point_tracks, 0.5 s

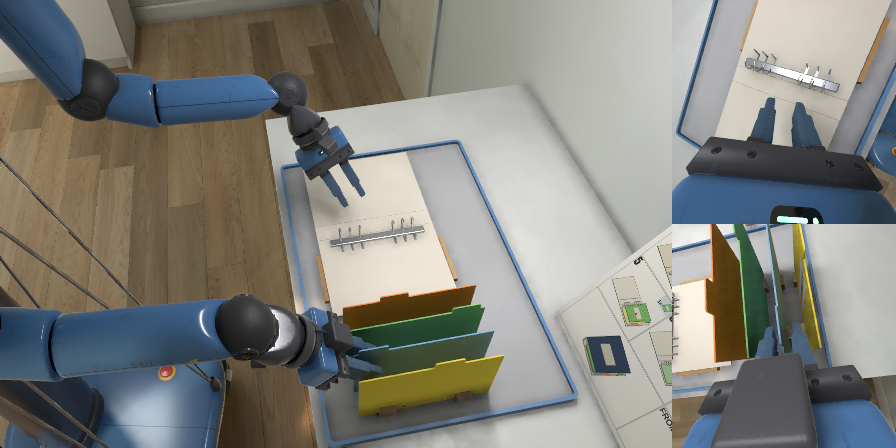R 45 201 836, 70 34 63, 19 76 -62, 24. L 28 -57 1083, 51 76 41, -85 52 9, 26. Camera 888, -3 -63 -78
0: (305.8, 343.5, 0.761)
1: (362.9, 347.1, 0.849)
2: (369.5, 374.5, 0.822)
10: (316.6, 141.4, 1.033)
11: (339.4, 199.5, 1.085)
12: (360.2, 186.6, 1.081)

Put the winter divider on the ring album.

0: (306.1, 343.3, 0.761)
1: (364.9, 354.2, 0.842)
2: (367.9, 366.7, 0.830)
10: (316.7, 141.3, 1.034)
11: (339.5, 199.4, 1.085)
12: (360.3, 186.5, 1.081)
